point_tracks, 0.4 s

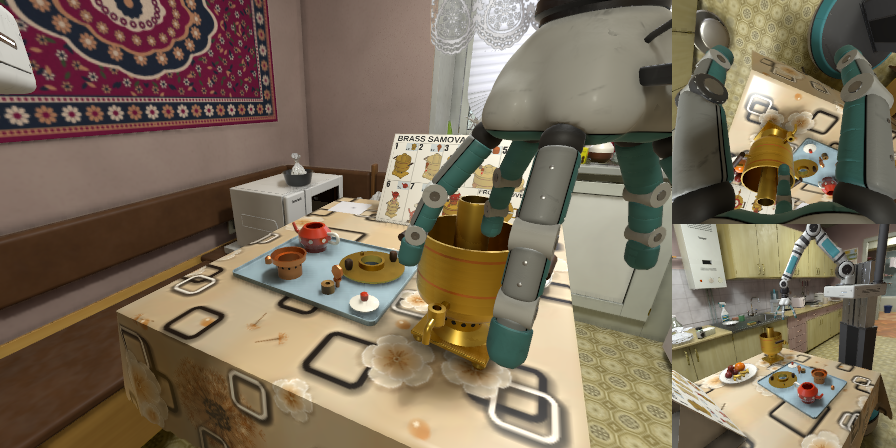R 143 31 218, 3 94 35, -52 -28 80, 158, tips 0 -90 147, 85 -28 147, 53 73 147, -53 73 147, -85 -28 147. Base. Camera 1135, -3 -94 -35
0: (584.2, 77.5, 0.176)
1: (742.2, 343.5, 0.146)
2: (439.6, 229.2, 0.289)
3: (0.000, -0.090, 0.147)
4: (0.085, -0.028, 0.147)
5: (0.053, 0.073, 0.147)
6: (-0.053, 0.073, 0.147)
7: (-0.085, -0.028, 0.147)
base: (0.000, 0.000, 0.000)

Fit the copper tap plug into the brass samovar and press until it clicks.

0: (588.4, 77.9, 0.174)
1: (748.8, 347.3, 0.144)
2: (441.1, 230.3, 0.288)
base: (0.010, 0.033, -0.039)
